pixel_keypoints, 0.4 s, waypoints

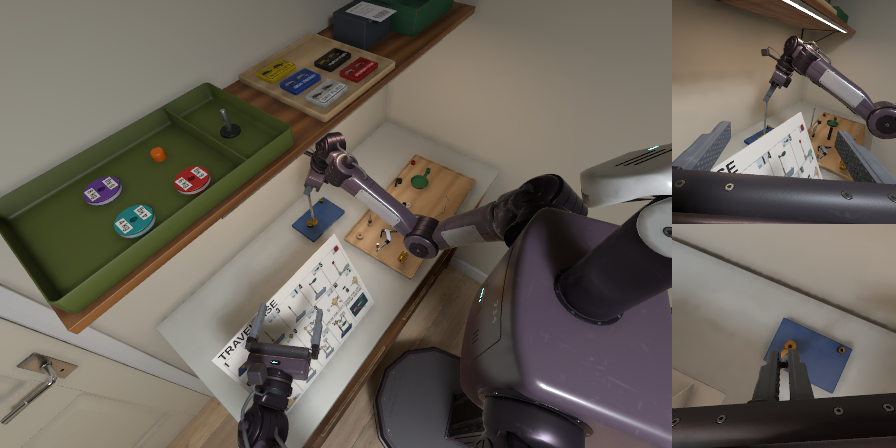R -90 -110 1019, -36 48 80, 19 -80 57, 9. L -94 185 662, 13 -76 63, 99 6 -13, 110. Base. Camera 988, -5 -58 -81

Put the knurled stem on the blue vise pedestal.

R478411514466448515467442509 L440722500 B500500500
